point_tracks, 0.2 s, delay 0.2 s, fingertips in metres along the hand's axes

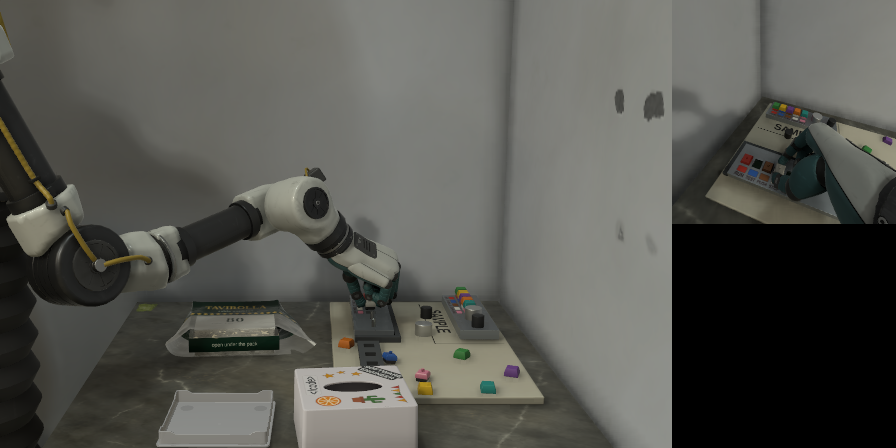R 53 115 1321, -1 78 63, 100 0 1, 4, tips 15 32 125, 16 60 126, 7 44 71, -10 41 63, -22 39 57. Camera 411, 1 -98 -19
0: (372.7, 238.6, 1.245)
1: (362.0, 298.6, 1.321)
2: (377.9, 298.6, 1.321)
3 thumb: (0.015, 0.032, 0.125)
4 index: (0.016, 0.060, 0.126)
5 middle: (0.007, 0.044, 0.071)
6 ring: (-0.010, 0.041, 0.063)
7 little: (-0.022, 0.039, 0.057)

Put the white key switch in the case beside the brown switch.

0: (372.7, 239.3, 1.245)
1: (360.7, 299.2, 1.321)
2: (379.1, 299.3, 1.321)
3 thumb: (0.015, 0.029, 0.125)
4 index: (0.015, 0.063, 0.126)
7 little: (-0.022, 0.039, 0.058)
